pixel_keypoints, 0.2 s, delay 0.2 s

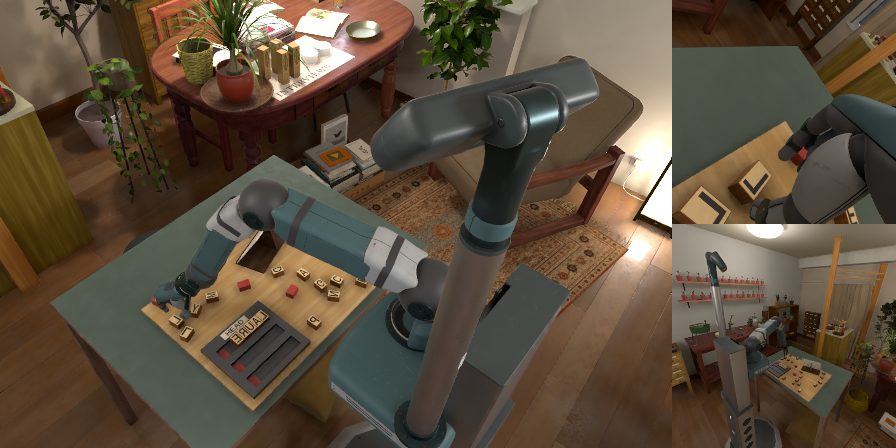R -434 238 1403, -1 68 74, -94 -26 22, 28, tips 15 17 124, 15 77 125, 6 43 74. Base. Camera 1247, 3 -69 -72

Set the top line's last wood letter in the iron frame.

R330598507346640507333633506t500505500i500495500m500500500 B500500500
